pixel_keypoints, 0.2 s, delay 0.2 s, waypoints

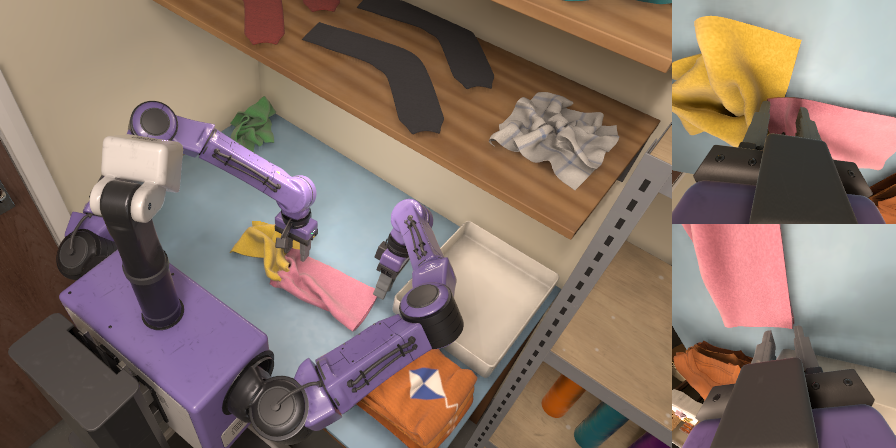R 114 156 1383, -26 80 54, 45 -40 80, 30. L -100 68 1452, -4 65 76, 86 41 -30, 39. Base. Camera 1189, 4 -64 -76

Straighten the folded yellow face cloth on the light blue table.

R562512470546581476552557482 L454470477466526478446511479 B500500500
